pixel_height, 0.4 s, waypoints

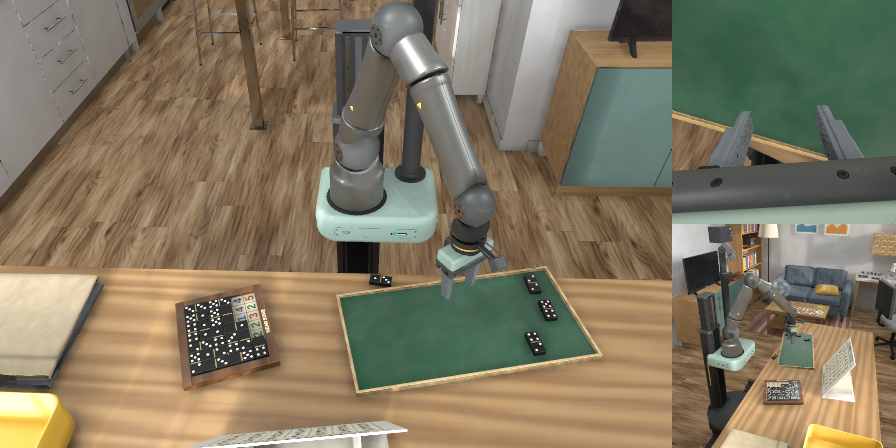R 239 840 743, 0 100 0, -83 0 -55, 59. Base. Camera 912, -2 66 75, 100 3 0

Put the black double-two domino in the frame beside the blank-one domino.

R526269069500557500500
